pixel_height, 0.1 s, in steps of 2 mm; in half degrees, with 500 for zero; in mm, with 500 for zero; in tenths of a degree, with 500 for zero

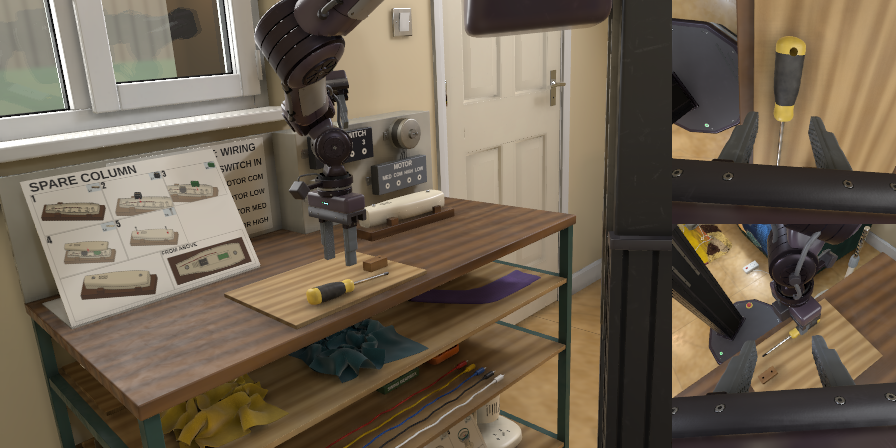R -24 113 1211, 13 70 -70, -99 3 -15, 55. L -22 346 1066, -1 100 1, -65 -1 76, 50. Base. Camera 1182, -2 26 97, 100 8 0

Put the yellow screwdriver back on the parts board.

R328122535 L338240433500500500500 B500500500
